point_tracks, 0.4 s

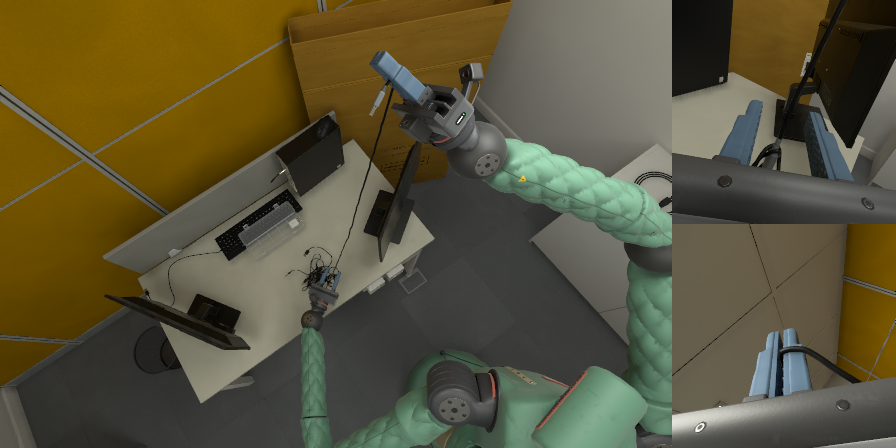R 60 -202 511, -74 -44 -51, -37 -37 85, 3. L -12 196 1633, 39 -87 30, 92 34 -20, 40. Camera 1830, -8 -32 -94
0: (440.0, 117.1, 0.573)
1: (386.8, 63.0, 0.502)
2: (378.3, 62.4, 0.521)
10: (320.3, 299.1, 1.597)
11: (338.9, 274.2, 1.627)
12: (325.3, 268.8, 1.639)

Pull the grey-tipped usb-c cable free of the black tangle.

0: (439.6, 116.9, 0.573)
1: (385.9, 62.6, 0.503)
2: (378.4, 62.1, 0.520)
10: (320.3, 299.1, 1.597)
11: (334.4, 272.4, 1.632)
12: (329.9, 270.6, 1.636)
